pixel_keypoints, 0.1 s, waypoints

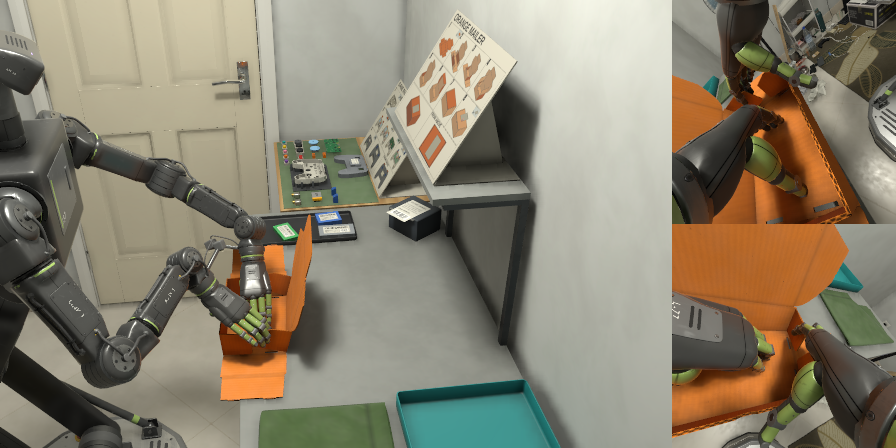R -228 251 1615, 8 72 69, 88 28 -39, 96, tips 15 -35 108, 22 128 109, 4 130 109, -13 129 105, -30 124 85. L -215 233 1703, 3 87 49, -12 -49 86, 96, tips 16 14 122, 21 -103 125, 4 -102 123, -12 -105 122, -28 -103 103. Base. Camera 1850, -1 -86 -52

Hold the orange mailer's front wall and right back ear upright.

R401600506388642499424665502t502501500i497503497m502492503r500499500l500500499 L411584507414620507415663509t500496502i500499500m499499503r500500500l500500500 B500500500
